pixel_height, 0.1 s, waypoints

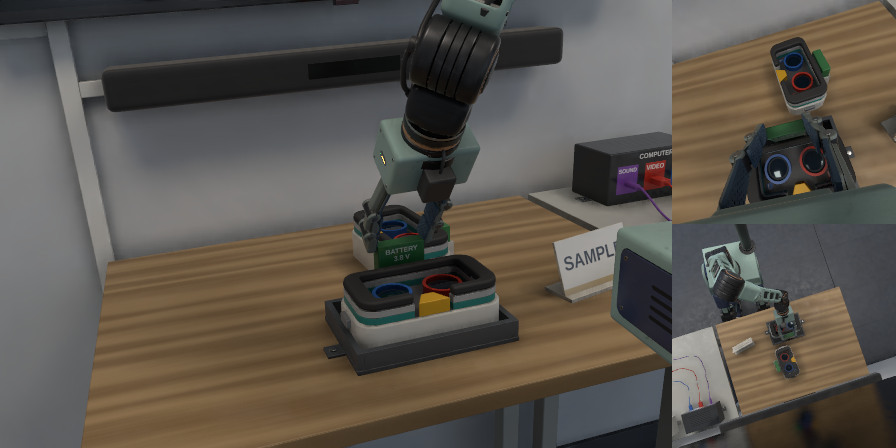R 61 290 765, -16 81 57, 96 -1 27, 63. Camera 409, -2 34 94, 100 7 0

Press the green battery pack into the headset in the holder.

R399237109499502498491
